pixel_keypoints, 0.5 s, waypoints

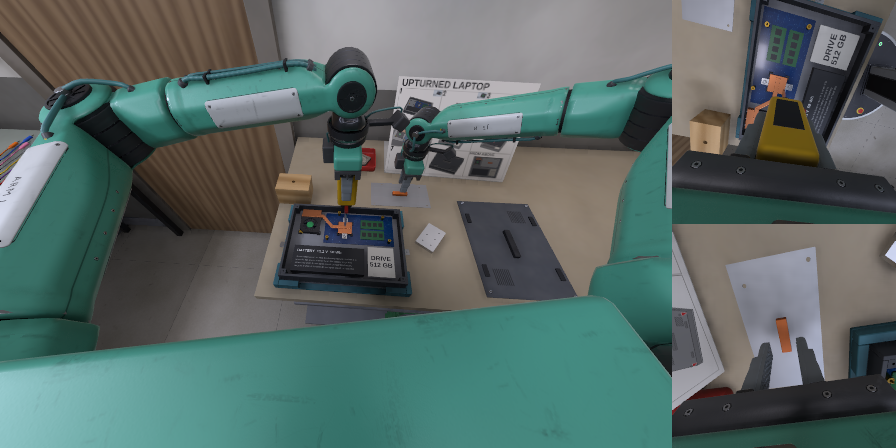R 219 -129 731, 0 56 83, -6 83 -56, 29. L 23 -82 492, 2 57 82, -2 82 -57, 42. Base. Camera 573, 0 -57 -83

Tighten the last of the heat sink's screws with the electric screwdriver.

R576395502565432501566448501 L512350561510434557510412542 B500500500
